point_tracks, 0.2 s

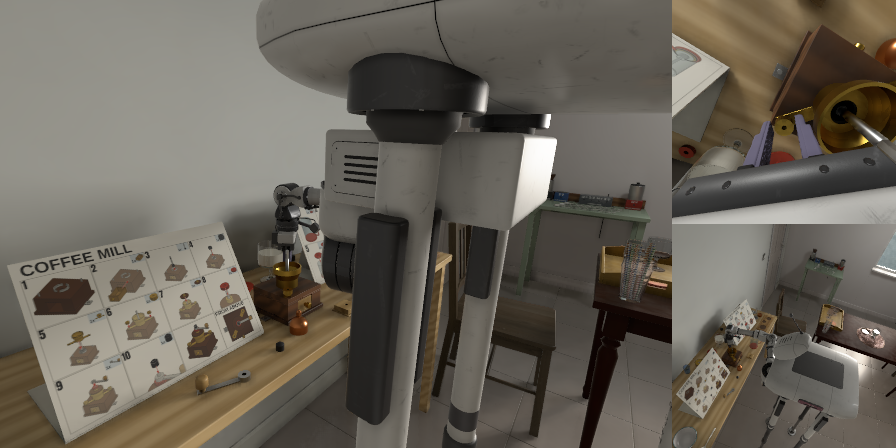R -148 133 1081, -4 97 24, 5 24 -97, 31. Base. Camera 490, 3 -97 -24
0: (286.7, 228.5, 1.052)
1: (286.9, 263.8, 1.106)
2: (285.5, 269.9, 1.056)
base: (0.000, 0.000, 0.000)

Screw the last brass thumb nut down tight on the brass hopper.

0: (286.3, 228.8, 1.052)
1: (282.8, 264.4, 1.102)
2: (289.2, 270.0, 1.059)
